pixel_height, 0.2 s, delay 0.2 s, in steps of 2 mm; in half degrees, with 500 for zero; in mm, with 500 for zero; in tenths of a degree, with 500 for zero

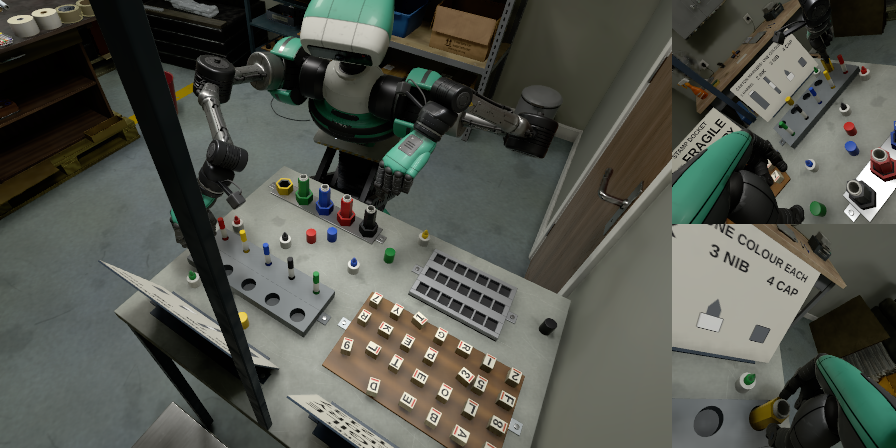R -287 694 561, 0 100 0, -89 0 -46, 17, tips 15 24 124, 15 68 125, 6 43 74, -10 40 67, -21 39 60. L 139 576 618, 0 100 0, 76 1 64, 26, tips 15 -18 125, 15 -76 125, 7 -43 74, -10 -40 66, -21 -40 59. Base. Camera 1639, 2 75 67, 100 -3 0

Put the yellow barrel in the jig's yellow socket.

R198241470500500500483t500507499i501492499m500500499r499500500l500501499 L391189531500500500499t500500500i500500500m500500500r500500500l500500500 B500500500
